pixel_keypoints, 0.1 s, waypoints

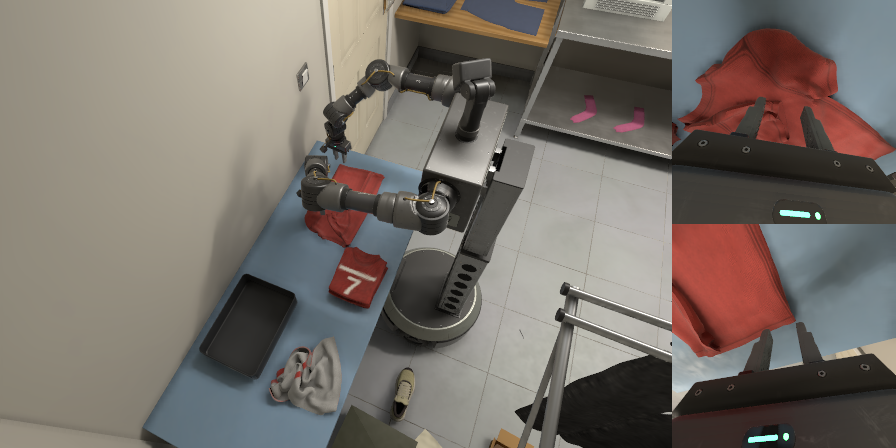R 22 -308 1948, 12 53 84, -82 -42 38, 34. L -57 -74 1815, 6 52 85, 0 -85 52, 50. Base. Camera 1573, -6 -52 -85

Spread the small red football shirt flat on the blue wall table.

R501374501507403502500399499 L480448498481462498484482498 B500500500
